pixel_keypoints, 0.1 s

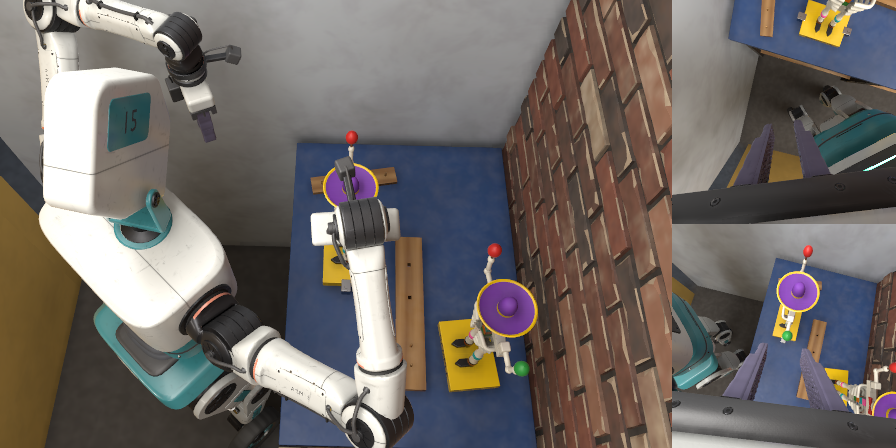R 22 13 1040, -4 5 100, 100 -6 4, 49. L -265 -195 1227, -1 45 89, 39 83 -41, 30. Base. Camera 1474, 1 -44 -90

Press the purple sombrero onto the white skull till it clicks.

done
